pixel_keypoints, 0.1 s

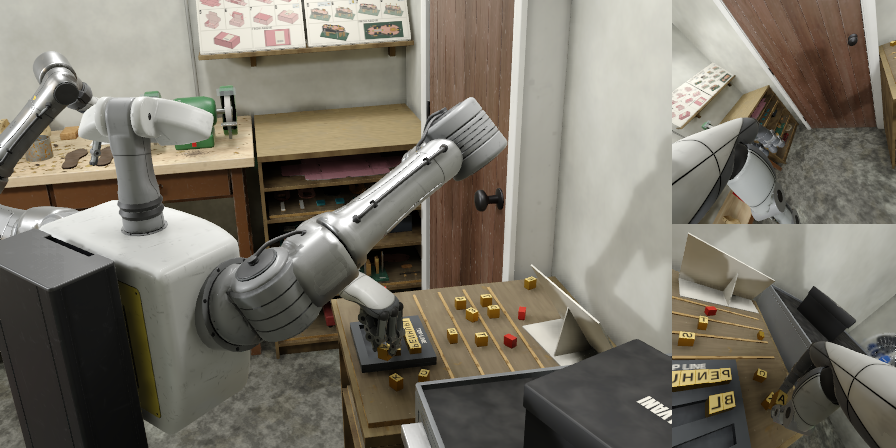R 89 224 1338, 11 94 33, 78 13 -61, 7, tips 16 34 134, 17 67 135, 7 48 69, -11 45 61. L -503 -163 1690, 5 92 39, -64 33 -70, 104, tips 9 10 133, 25 -112 135, 6 -113 135, -11 -113 131. Camera 823, -5 -92 -39

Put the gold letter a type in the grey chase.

R540577529544661526555662534t502521493i504479492m500501498r500500500 L274318499260404499305384499
